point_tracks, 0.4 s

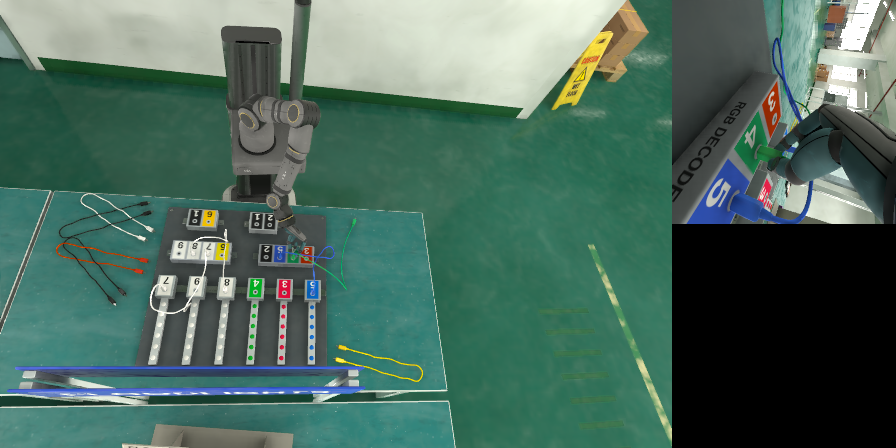R -156 113 1407, -26 94 23, 96 27 1, 1, tips 11 30 103, 13 48 105, 6 38 53. Base. Camera 1366, 15 -46 -88
0: (300.9, 223.3, 1.380)
1: (290.3, 252.8, 1.407)
2: (295.8, 254.3, 1.407)
3: (0.011, 0.030, 0.103)
4: (0.013, 0.048, 0.105)
5: (0.006, 0.038, 0.053)
base: (0.000, 0.000, 0.000)

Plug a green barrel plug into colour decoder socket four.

0: (293.6, 223.2, 1.383)
1: (288.8, 254.1, 1.411)
2: (294.2, 254.4, 1.414)
3: (0.017, 0.059, 0.088)
4: (0.020, 0.016, 0.086)
